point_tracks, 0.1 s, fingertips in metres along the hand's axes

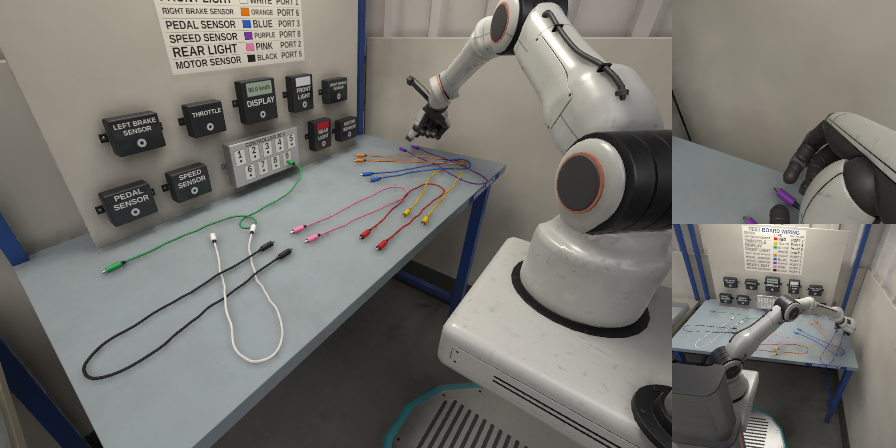R 298 -328 1263, -39 59 71, 62 -40 67, 15, tips 24 40 155, 24 92 157, 9 61 105, -14 57 94, -30 56 84. Base. Camera 422, -2 -86 -52
0: (430.6, 112.1, 1.179)
1: (410.0, 139.0, 1.252)
2: (414.3, 137.0, 1.275)
3 thumb: (0.024, 0.040, 0.155)
4 index: (0.024, 0.092, 0.157)
5 middle: (0.009, 0.061, 0.105)
6 ring: (-0.014, 0.057, 0.094)
7 little: (-0.030, 0.056, 0.084)
base: (0.000, 0.000, 0.000)

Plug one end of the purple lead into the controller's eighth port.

0: (430.7, 117.7, 1.193)
1: (410.5, 143.8, 1.268)
2: (414.7, 141.6, 1.291)
3 thumb: (0.024, 0.041, 0.155)
